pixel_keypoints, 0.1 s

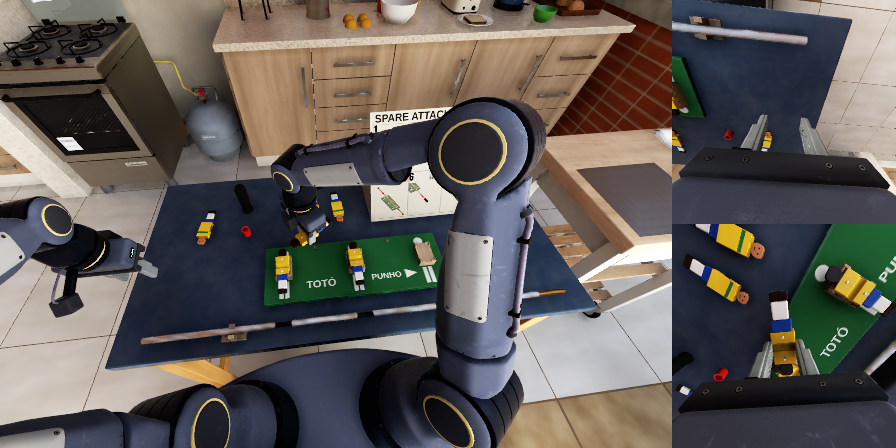R -74 25 679, 0 56 83, 64 64 -43, 31. L -400 99 548, -2 42 91, -99 10 -7, 46. Base. Camera 637, 0 -60 -80

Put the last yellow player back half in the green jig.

R491473489491513483494522499 L255543500285574500319569500 B500500500
